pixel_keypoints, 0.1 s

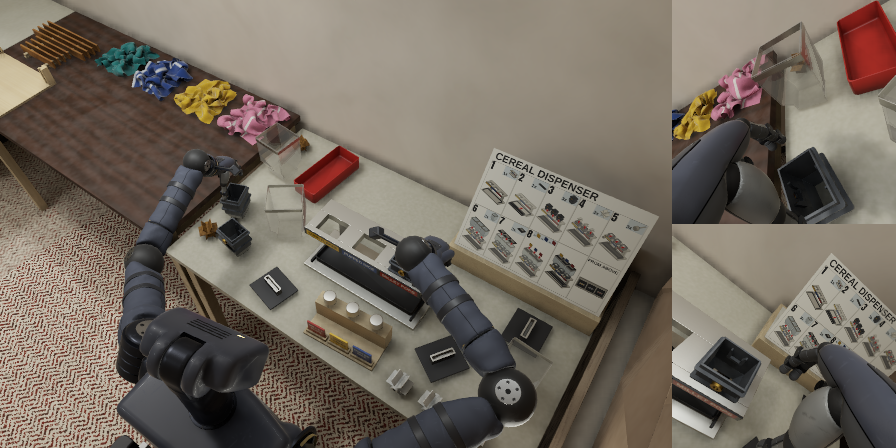R 212 105 1253, 4 62 79, 59 -65 48, 76, tips 15 1 124, 24 92 125, 6 92 125, -10 40 66, -21 39 59. L -330 -124 1658, 5 63 78, -28 76 -59, 96, tips 15 9 124, 23 -102 125, 6 -102 126, -10 -40 66, -22 -39 60. Base. Camera 1337, -5 -62 -78

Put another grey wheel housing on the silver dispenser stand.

R592520500576587499599542501t500500500i500501500m500500500r500500500l501500500 L388402504389461506402425502t500495500i500505500m500503499r500500500l500500500 B500500500
